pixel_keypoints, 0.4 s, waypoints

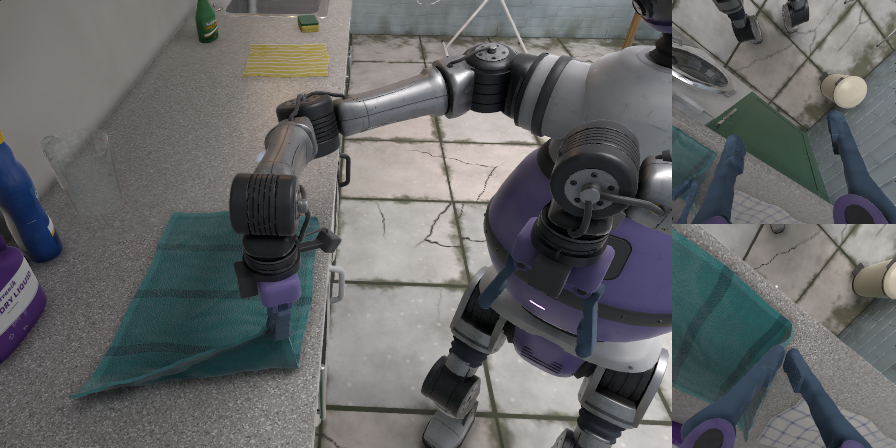R -78 138 690, -1 76 64, 34 61 -72, 2. L 232 110 586, 0 76 65, 80 39 -46, 100. Camera 1569, 0 -76 -65

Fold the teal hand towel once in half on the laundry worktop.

R449457584454547573454559578 L727525500749678500649604500
